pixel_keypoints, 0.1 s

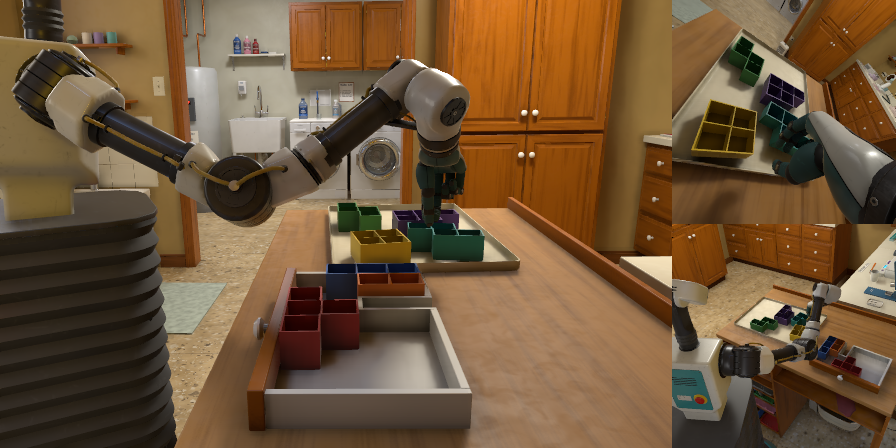R 162 -15 914, 1 97 25, 26 -24 93, 17, tips 15 31 125, 24 63 125, 6 63 126, -10 40 66, -22 39 59. Base. Camera 314, -1 -97 -25

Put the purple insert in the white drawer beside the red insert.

R595381500591489497593481502t500500500i501500500m500500500r500500500l500500500 B509496564
